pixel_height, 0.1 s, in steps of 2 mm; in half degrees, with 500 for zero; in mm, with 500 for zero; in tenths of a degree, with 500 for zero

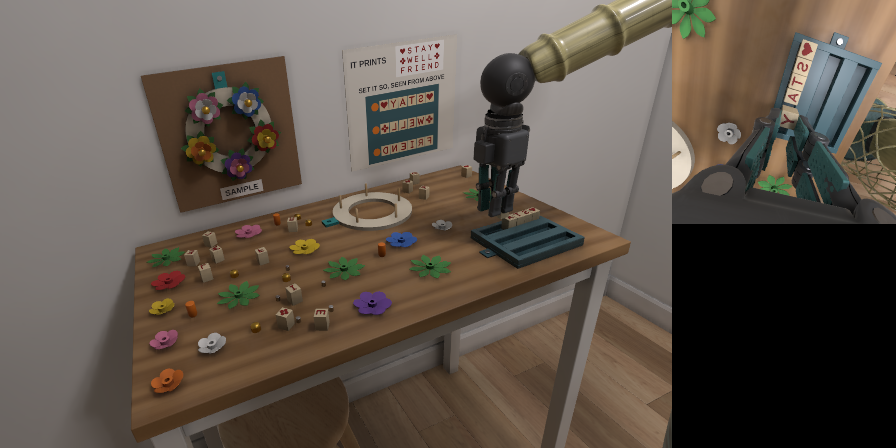R 281 375 753, 0 100 0, 39 0 -92, 19. Base. Camera 1235, -4 46 89, 100 9 0

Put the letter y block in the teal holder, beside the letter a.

R494203428500500500492 B500500500
